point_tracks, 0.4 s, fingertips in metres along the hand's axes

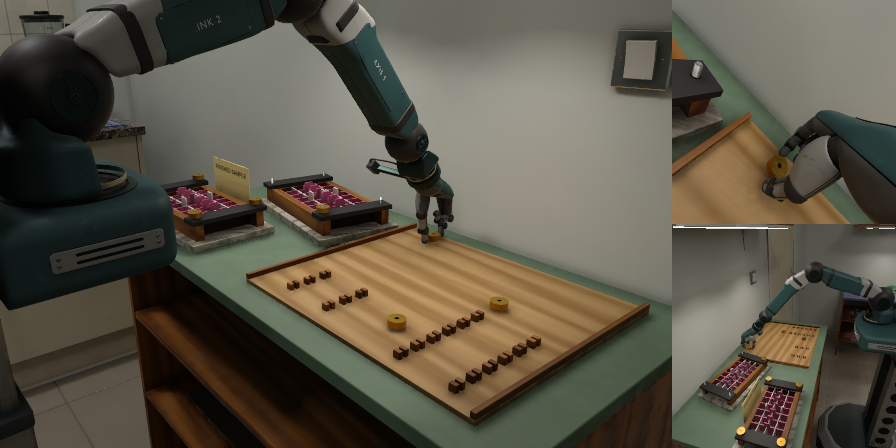R 197 18 1187, 1 94 33, 72 -24 65, 21, tips 15 22 125, 16 73 125, 6 44 74. Base. Camera 1254, -1 -94 -33
0: (435.1, 174.5, 1.147)
1: (426.0, 234.6, 1.173)
2: (438.5, 229.6, 1.200)
3 thumb: (0.015, 0.022, 0.125)
4 index: (0.016, 0.073, 0.125)
5 middle: (0.006, 0.044, 0.074)
base: (0.000, 0.000, 0.000)

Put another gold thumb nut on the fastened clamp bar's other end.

0: (435.0, 174.5, 1.147)
1: (427.9, 233.8, 1.177)
2: (436.7, 230.3, 1.196)
3 thumb: (0.015, 0.032, 0.125)
4 index: (0.016, 0.064, 0.125)
5 middle: (0.006, 0.044, 0.075)
